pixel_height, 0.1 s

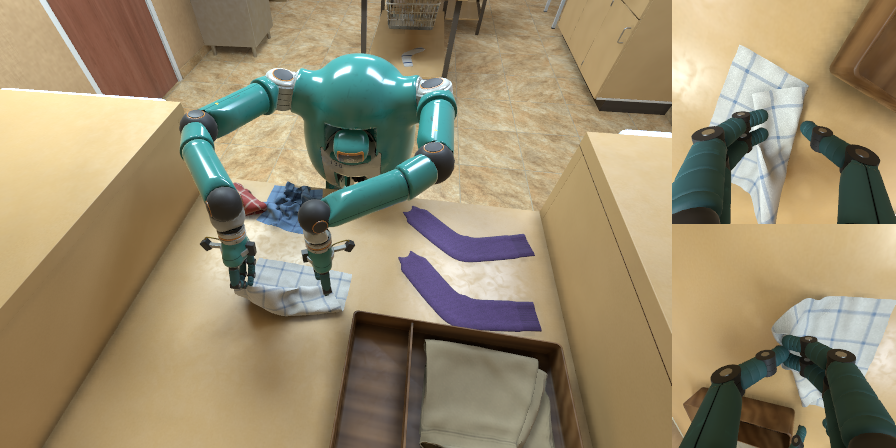R -261 742 440, -3 97 -23, 12 23 97, 0, tips 0 -3 141, 12 6 144, -12 6 145. L -67 778 458, 1 100 -8, 22 -8 -97, 35, tips 0 27 145, 12 -25 147, -12 -25 147. Base. Camera 878, -4 77 64, 100 5 0

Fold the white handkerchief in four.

R244282135500500500500t500513493i500488495m500487494 L320281086500491500509t500506500i500494500m500494500 B500500500
